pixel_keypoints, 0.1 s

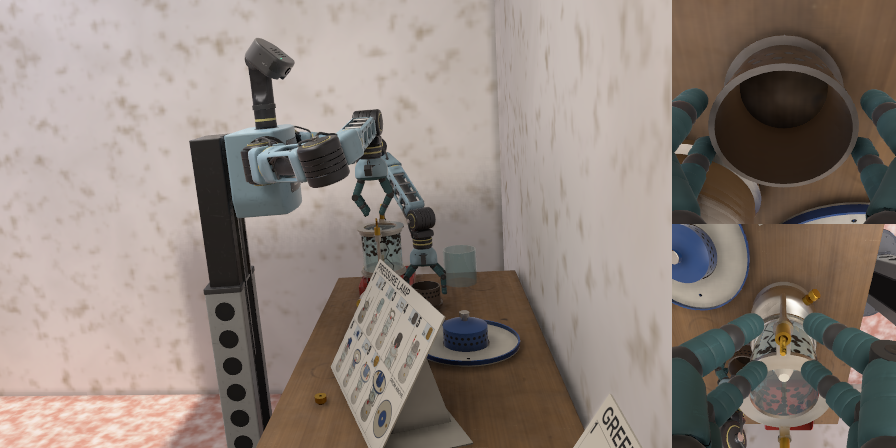R 100 -39 1556, 9 97 22, -99 6 16, 24, tips 18 -20 131, 19 20 131, -19 20 131, -19 -20 131. L 276 200 1849, 9 97 21, 99 -6 -15, 97, tips 19 57 131, 19 -56 131, -19 -56 131, -19 56 131. Base. Camera 1414, -9 -97 -21

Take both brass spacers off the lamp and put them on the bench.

R534408500548475500528477500t500500500i500500500m500501500r500500500 L584525497608580496567582497t500500500i500499500m500500500r500500500 B500500500
